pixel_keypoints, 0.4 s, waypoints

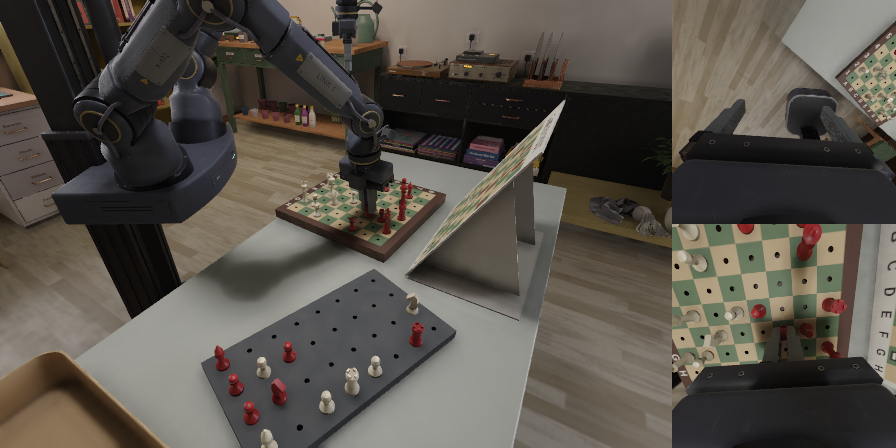R 77 -41 820, 13 75 65, 79 32 -52, 8. L 36 -496 1091, 2 84 54, -2 55 -84, 110. Base. Camera 468, -2 -84 -55

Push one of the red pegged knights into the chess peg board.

R528407501524469506540477496 L510193499511265499510254500 B500500500
